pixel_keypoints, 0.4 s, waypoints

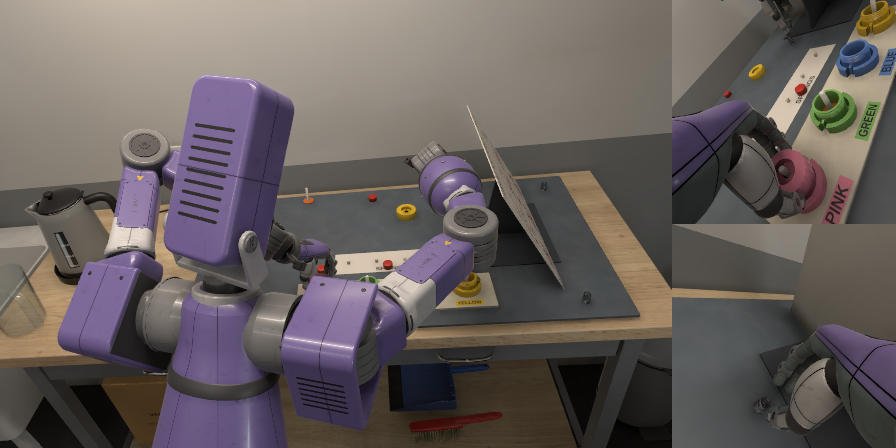R 319 -35 1306, 13 79 60, 84 -41 37, 24, tips 15 27 124, 24 66 125, 6 66 125, -10 40 66. L -38 131 1157, 12 79 60, -62 53 -58, 46, tips 15 -16 124, 24 -77 125, 6 -77 125, -10 -40 61. Base. Camera 855, -12 -79 -59

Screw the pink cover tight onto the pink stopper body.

R623419500617482501628474499t500500500i500500499m500500500r500500500 L474525501471588516493582485t500479496i499511499m500512498r500500497 B500500500
